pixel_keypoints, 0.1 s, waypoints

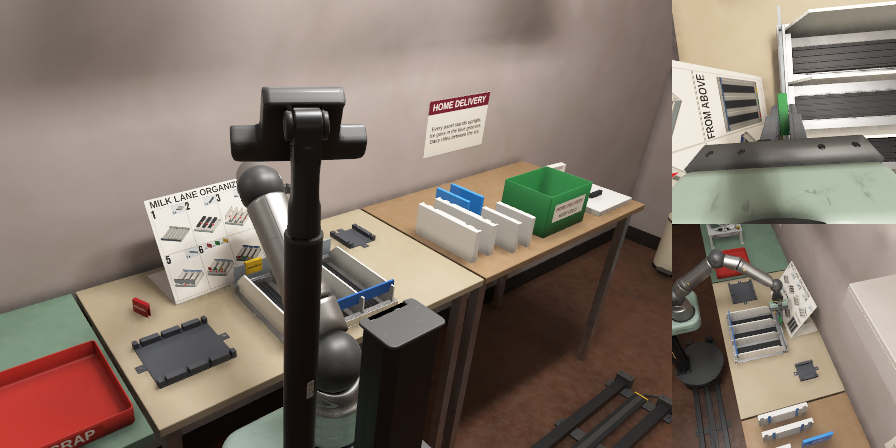R -157 49 1660, 29 71 64, 60 38 -70, 12. Base. Camera 917, 5 -89 -45

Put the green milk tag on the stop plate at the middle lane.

R433485503446526501450529506 B500500500
